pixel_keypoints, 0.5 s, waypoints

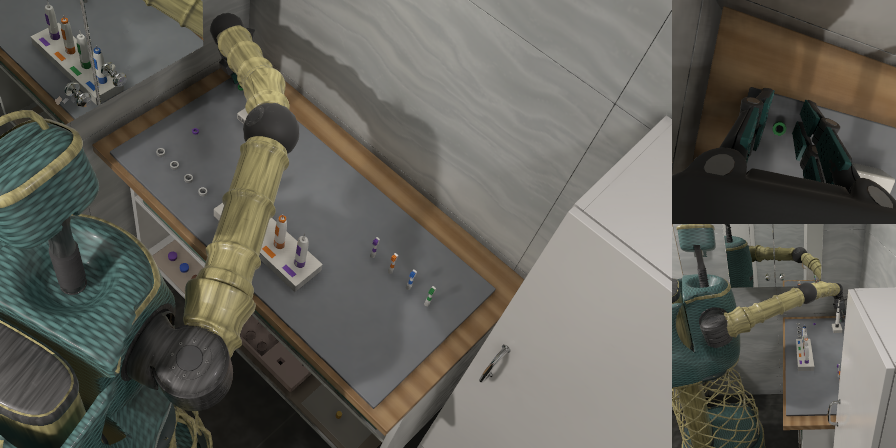R -251 -400 2237, 9 37 93, 71 63 -32, 36. Base. Camera 1688, 13 -55 -82

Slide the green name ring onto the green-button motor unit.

R400245497407278495412284500 B500500500
